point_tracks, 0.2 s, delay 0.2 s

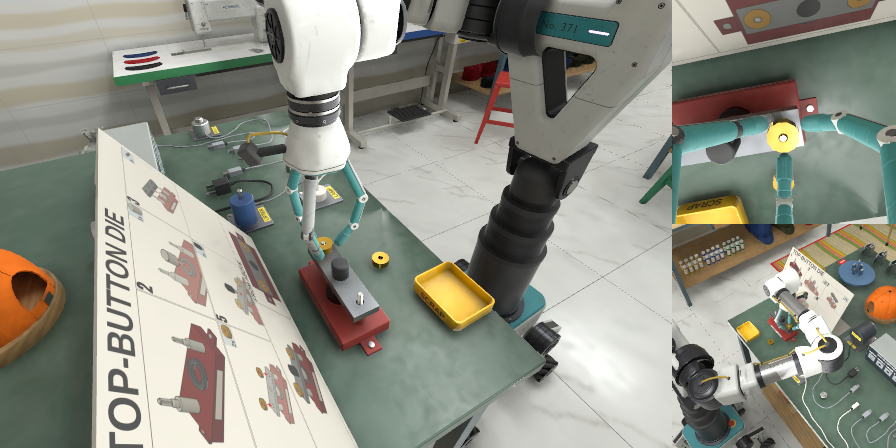R -20 29 524, 3 76 65, 22 -64 74, 35, tips 0 -23 199, 21 12 199, -20 12 199. Base. Camera 444, -2 -76 -65
0: (317.9, 176.3, 0.446)
1: (317.9, 254.2, 0.504)
2: (326.6, 230.3, 0.544)
3: (0.000, -0.023, 0.199)
4: (0.021, 0.012, 0.199)
5: (-0.020, 0.012, 0.199)
base: (0.000, 0.000, 0.000)

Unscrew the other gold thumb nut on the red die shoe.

0: (317.8, 174.9, 0.445)
1: (304.4, 244.3, 0.518)
2: (339.9, 237.8, 0.527)
3: (0.000, -0.025, 0.199)
5: (-0.021, 0.012, 0.199)
